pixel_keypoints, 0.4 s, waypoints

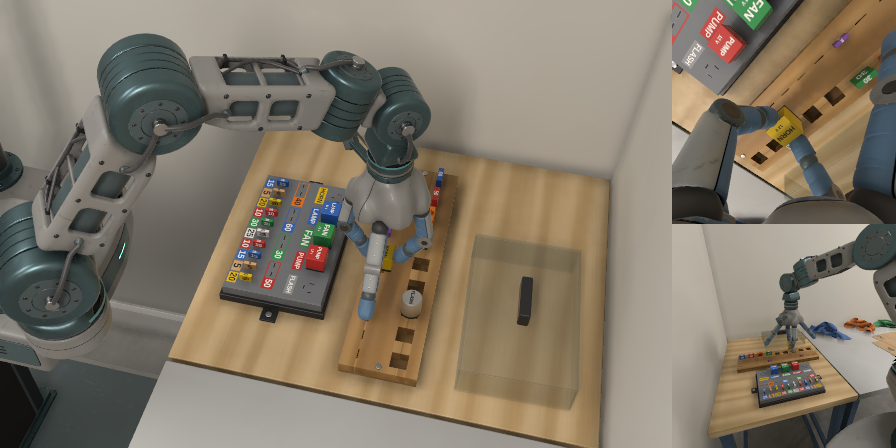R 67 36 1198, 0 67 75, 97 18 -16, 24, tips 0 -21 158, 115 0 146, 0 22 158, -117 0 145. Base. Camera 1833, 1 -66 -75

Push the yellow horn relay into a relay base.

R514350573502437566522442569t500504498i496500502m500493497r500500500 B500500500
